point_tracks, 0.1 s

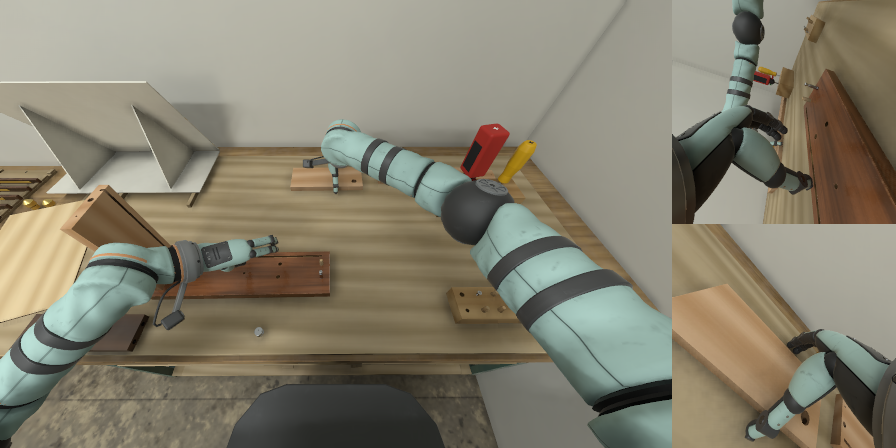R -2 -136 685, 0 62 79, -2 -79 62, 81, tips 12 -19 99, 18 97 100, 3 98 100. L -157 62 467, 18 13 97, -90 42 11, 61, tips 13 -2 104, 18 -76 105, 4 -76 105. Base. Head 0 42. Camera 480, 0 -62 -79
0: (334.1, 140.1, 0.591)
1: (334.6, 188.5, 0.654)
2: (334.0, 165.8, 0.716)
3: (0.012, -0.019, 0.099)
4: (0.018, 0.097, 0.100)
5: (0.003, 0.098, 0.100)
10: (215.8, 253.9, 0.350)
11: (239.3, 262.0, 0.472)
12: (274.3, 245.6, 0.463)
13: (0.013, -0.002, 0.104)
14: (0.018, -0.076, 0.105)
15: (0.004, -0.076, 0.105)
base: (0.000, 0.000, 0.000)
head: (-0.001, 0.732)

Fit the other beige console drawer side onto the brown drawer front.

3: (0.012, -0.007, 0.104)
4: (0.018, 0.085, 0.105)
5: (0.003, 0.087, 0.105)
10: (215.8, 253.9, 0.350)
11: (239.3, 262.1, 0.472)
12: (274.3, 245.6, 0.463)
14: (0.017, -0.076, 0.105)
15: (0.004, -0.076, 0.106)
